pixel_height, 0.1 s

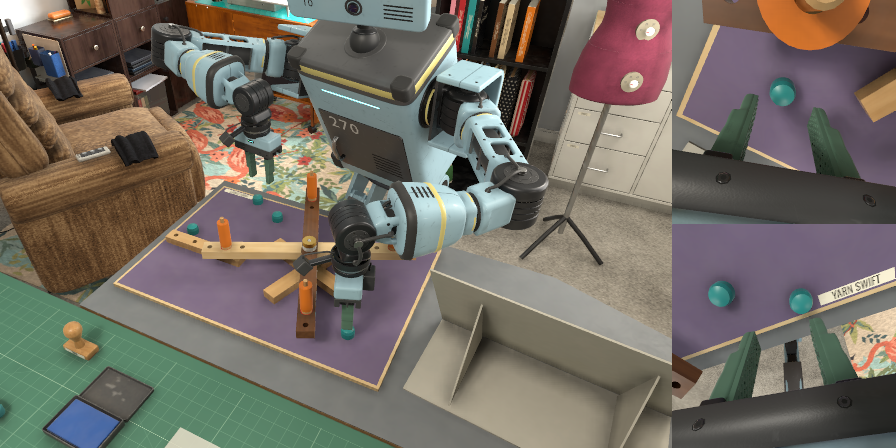R -181 695 1073, 1 100 0, -84 1 55, 45. L 31 725 644, 0 100 0, 8 0 100, 45. Base. Camera 798, 1 62 78, 100 -1 0

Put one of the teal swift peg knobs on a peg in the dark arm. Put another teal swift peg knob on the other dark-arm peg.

R256182070500502500500 L347315062500499500500
